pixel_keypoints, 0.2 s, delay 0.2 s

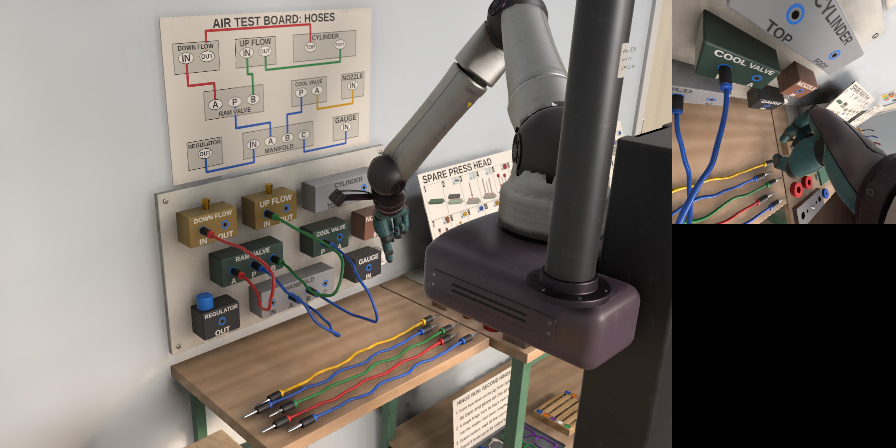R 110 61 1465, 16 92 35, -3 -35 94, 10, tips 15 29 124, 15 65 125, 6 44 74, -10 40 66, -21 39 59. Base. Camera 1604, 0 -94 -35

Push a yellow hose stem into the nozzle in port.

R545499504566571512561563510t500500500i500500500m500500500r500500500l499500499 B500500500
